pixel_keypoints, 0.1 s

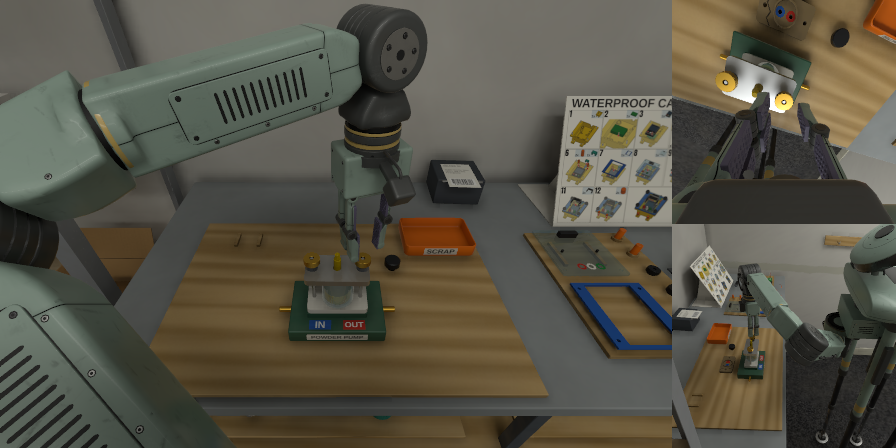R 41 22 461, 0 78 63, 94 -21 26, 32. Base. Head 0 39. Camera 1356, 0 -78 -63

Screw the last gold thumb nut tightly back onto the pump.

R532420513510533511543521511 B500500500
